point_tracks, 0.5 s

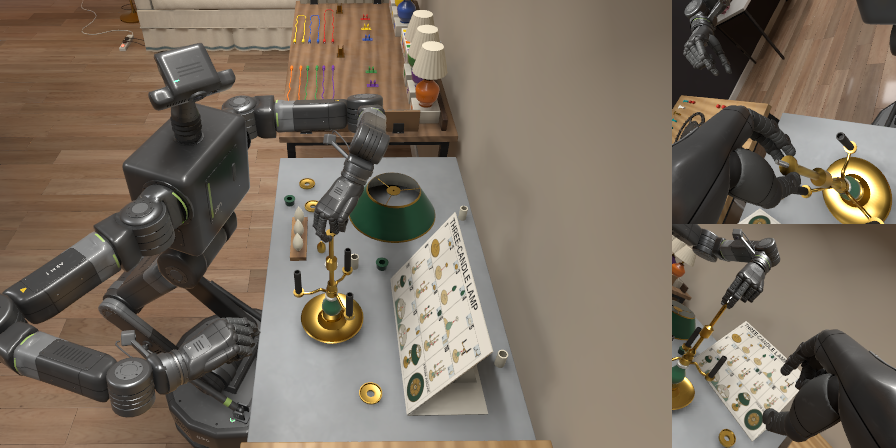R -171 225 1011, 52 28 81, 60 -79 -11, 28, tips 15 17 124, 15 76 126, 7 44 74, -10 41 66, -21 39 59. L -11 16 1232, 0 72 69, 69 -50 52, 16, tips 16 -31 124, 23 -63 125, 6 -63 125, -10 -41 57, -22 -41 52. Base. Camera 1197, 0 -73 -69
0: (197.8, 335.0, 0.914)
1: (236.6, 352.0, 1.014)
2: (251.4, 332.7, 1.008)
3: (0.015, 0.017, 0.124)
4: (0.015, 0.076, 0.126)
5: (0.007, 0.044, 0.074)
6: (-0.010, 0.041, 0.066)
7: (-0.021, 0.039, 0.059)
10: (329.8, 189.9, 1.149)
11: (335.7, 225.9, 1.241)
12: (324.7, 234.0, 1.222)
13: (0.016, -0.031, 0.124)
14: (0.023, -0.063, 0.125)
15: (0.006, -0.063, 0.125)
16: (-0.010, -0.041, 0.057)
17: (-0.022, -0.041, 0.052)
base: (0.000, 0.000, 0.000)

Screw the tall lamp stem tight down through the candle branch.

0: (197.9, 335.1, 0.914)
1: (236.8, 352.0, 1.014)
2: (251.5, 332.9, 1.008)
5: (0.007, 0.043, 0.073)
10: (330.1, 189.9, 1.149)
11: (334.3, 228.6, 1.235)
12: (325.9, 231.6, 1.228)
13: (0.015, -0.047, 0.119)
14: (0.022, -0.056, 0.123)
15: (0.006, -0.055, 0.122)
16: (-0.010, -0.043, 0.056)
17: (-0.022, -0.042, 0.051)
